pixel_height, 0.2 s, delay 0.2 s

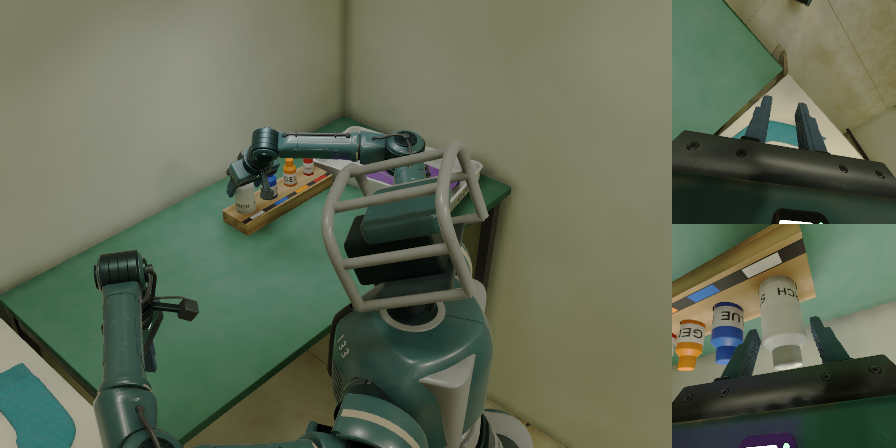R -229 977 1488, -34 82 46, -80 0 -60, 62. L -305 874 795, 0 100 1, -14 1 -99, 30. Base. Camera 1073, 0 59 81, 100 1 0

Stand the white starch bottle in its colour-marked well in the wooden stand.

R246165173500500500500 L144373200 B500500500
